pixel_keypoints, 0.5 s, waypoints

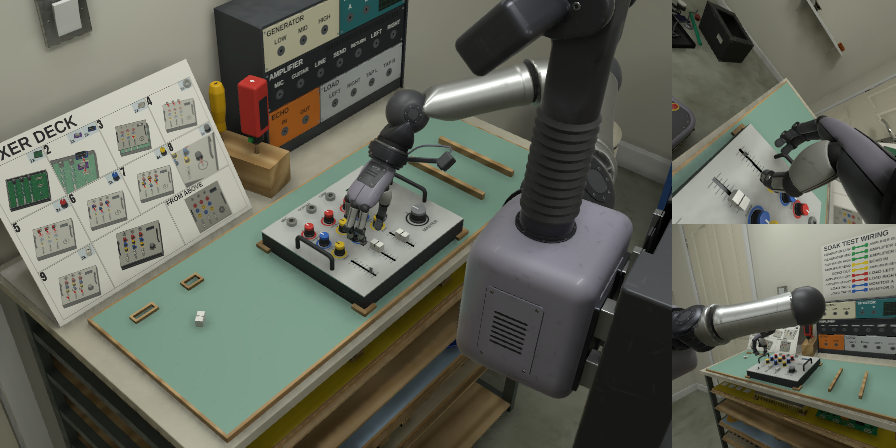R 54 11 1320, -1 78 63, -68 46 -57, 31, tips 13 17 104, 20 61 105, 5 61 105, -8 34 55. Base. Camera 970, 0 -77 -64

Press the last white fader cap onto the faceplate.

R535419500541499499522519501t500500500i500500500m500500500r500500500 B522623500
